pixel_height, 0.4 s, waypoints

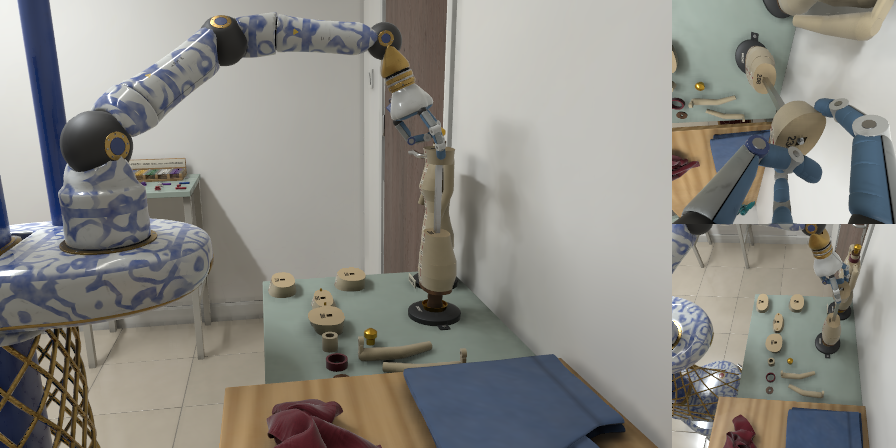R 198 161 1164, 39 92 -7, 90 -40 -16, 70, tips 0 29 102, 45 21 147, -46 21 147. Base. Camera 533, 0 26 97, 100 2 0

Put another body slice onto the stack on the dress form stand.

R429196278495502476485t500500500i481497497m519496497 B500500500
